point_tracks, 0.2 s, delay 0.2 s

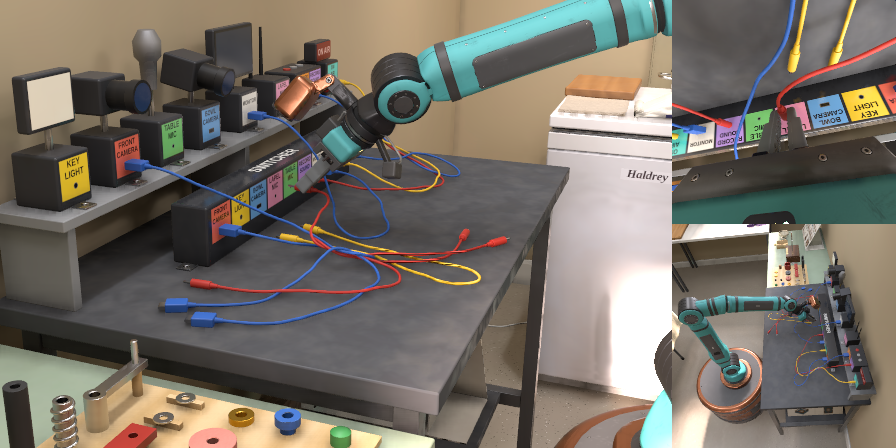R -46 -67 1413, -64 60 48, -39 29 -88, 11. Camera 463, 1 -95 -32
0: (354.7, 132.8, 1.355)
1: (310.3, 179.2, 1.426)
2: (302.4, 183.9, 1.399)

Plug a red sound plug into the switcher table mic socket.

0: (365.0, 137.3, 1.408)
1: (320.1, 182.4, 1.474)
2: (315.4, 185.5, 1.457)
